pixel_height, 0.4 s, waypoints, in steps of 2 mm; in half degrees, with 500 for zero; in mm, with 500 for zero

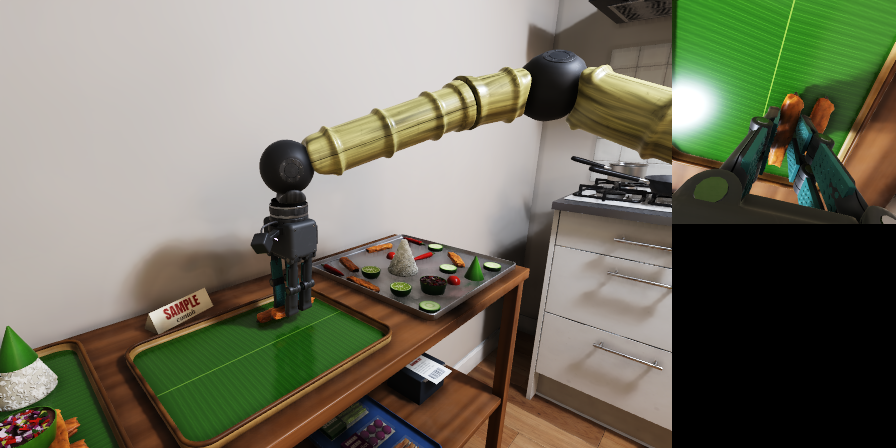R -77 296 597, 0 100 1, -69 0 73, 21. Camera 1195, 0 26 97, 100 0 0

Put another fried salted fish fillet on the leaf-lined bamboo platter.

R291311438500500501498
